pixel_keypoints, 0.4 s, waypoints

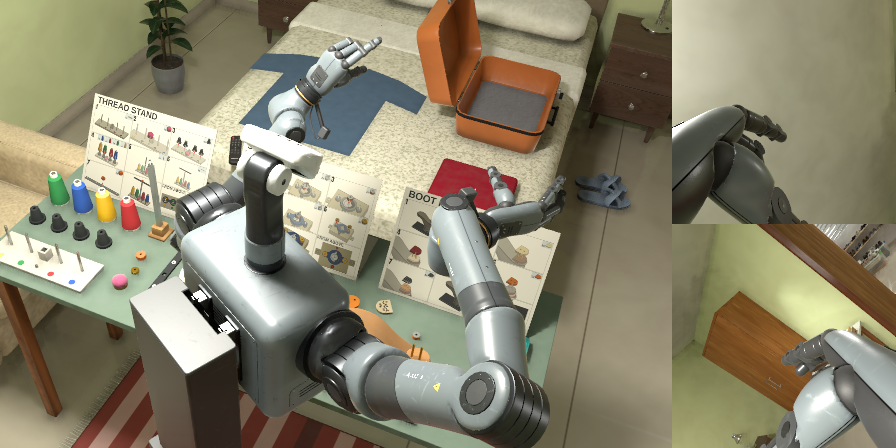R 337 -78 1262, 25 -68 68, 97 23 -13, 96, tips 17 -13 122, 29 106 123, 6 107 125, -18 107 121. L 68 -370 1546, 79 -50 35, -16 38 91, 71, tips 17 13 122, 29 -105 124, 6 -44 75, -13 -40 67. Base. Camera 1498, 6 -73 -69

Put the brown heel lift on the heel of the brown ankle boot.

R681502500654422500719444500 L500320553533369546554324571t500500500i500500500m500500501r500500500 B500500500
